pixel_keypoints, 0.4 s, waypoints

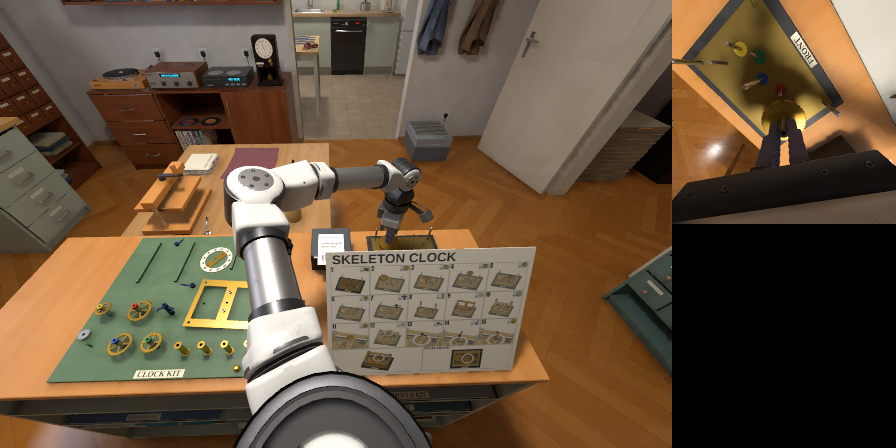R 162 39 773, 1 71 71, -41 65 -64, 11. Base. Camera 661, 0 -70 -71

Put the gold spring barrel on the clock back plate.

R558477511553518505551524514 B500500500
